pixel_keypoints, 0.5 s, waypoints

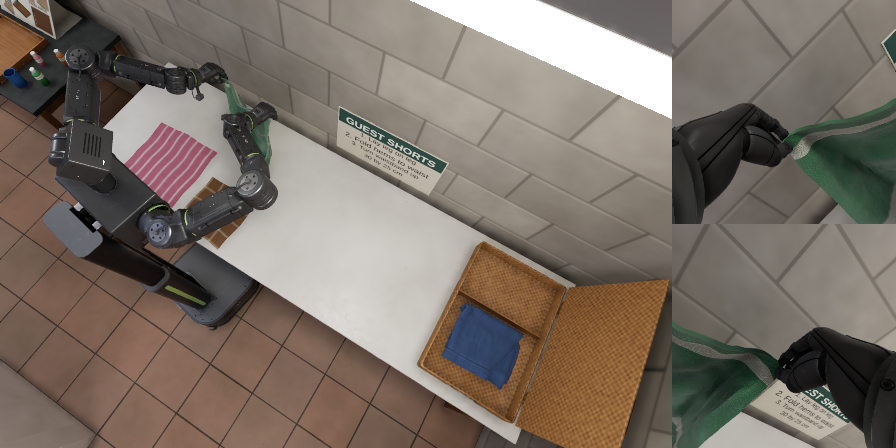R -253 -406 1374, 24 0 97, 56 -81 -14, 0, tips 14 40 101, 17 51 106, 4 40 102, -10 42 102, -23 43 92. L -437 -556 1422, 27 2 96, -63 76 16, 0, tips 14 -42 101, 18 -49 106, 3 -39 102, -11 -40 102, -23 -42 92. Base. Camera 1583, 3 -34 -94

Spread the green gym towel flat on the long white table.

R415308460t503522486i500480491m500498499r500500500l500500500 L363248461t503478486i498521491m501503498r500500500l500500500 B500500500
